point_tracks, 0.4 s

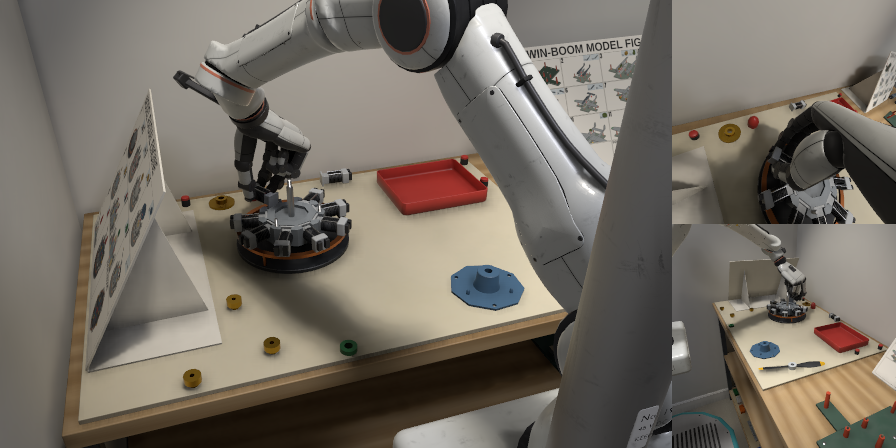R -146 -67 1142, -19 82 54, 57 -35 74, 19, tips 21 46 176, 33 87 177, 9 86 178, -14 61 79, -31 59 72. Base. Camera 628, -2 -86 -52
0: (265.5, 129.4, 1.077)
1: (250.0, 190.4, 1.127)
2: (263.9, 184.1, 1.156)
3: (0.021, 0.046, 0.176)
4: (0.033, 0.087, 0.177)
5: (0.009, 0.086, 0.178)
6: (-0.014, 0.061, 0.079)
7: (-0.031, 0.059, 0.072)
base: (0.000, 0.000, 0.000)

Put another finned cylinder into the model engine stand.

0: (261.1, 132.4, 1.074)
1: (251.3, 191.6, 1.134)
2: (260.0, 187.3, 1.151)
3: (0.023, 0.070, 0.168)
4: (0.031, 0.074, 0.173)
5: (0.008, 0.077, 0.174)
6: (-0.015, 0.061, 0.079)
7: (-0.030, 0.059, 0.072)
